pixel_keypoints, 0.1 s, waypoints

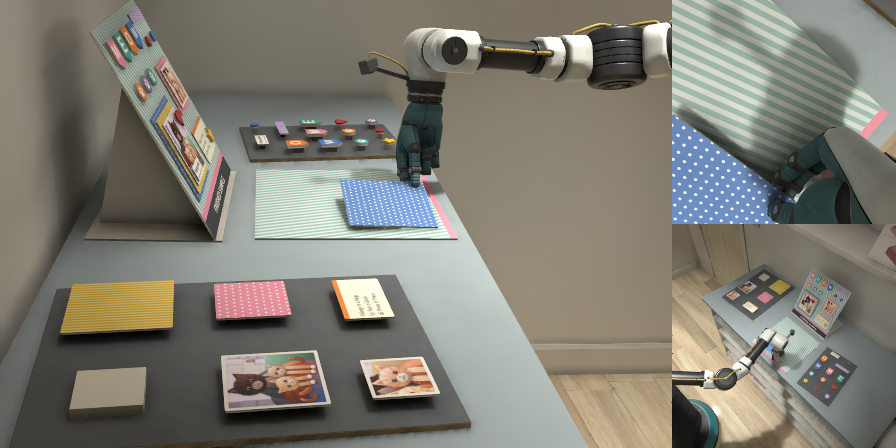R 130 -69 1390, 4 90 -43, -17 43 89, 0, tips 15 40 124, 23 55 126, 7 54 126, -10 43 56, -22 42 51. Base. Camera 506, 4 -92 -39

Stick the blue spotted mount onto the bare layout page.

R571352502577438503574446503t501517494i498490496m499492496r500499500l500500500 B499500500
